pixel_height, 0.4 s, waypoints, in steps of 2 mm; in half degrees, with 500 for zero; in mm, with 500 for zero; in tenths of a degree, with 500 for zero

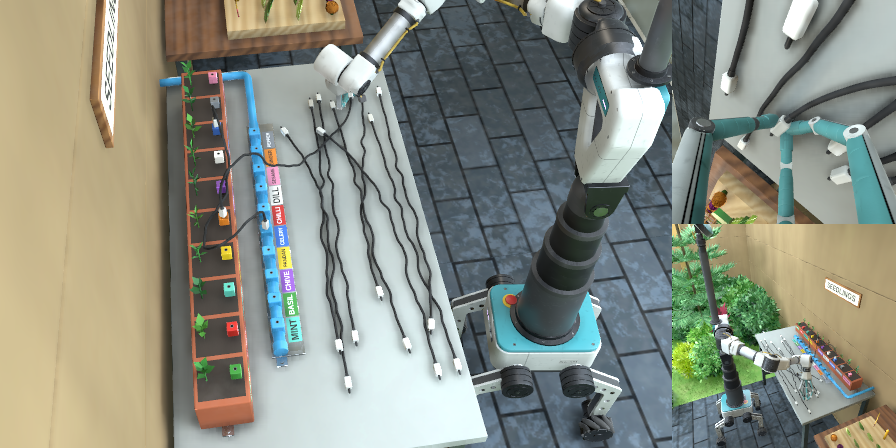R 39 1485 1643, 16 83 53, -95 27 -14, 7, tips 0 -13 197, 1 8 195, -6 7 196. Base. Camera 2294, 0 78 62, 100 0 0

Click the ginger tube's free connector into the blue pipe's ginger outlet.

R349095404515465465537t500532486i472476481m535477479 B500500500
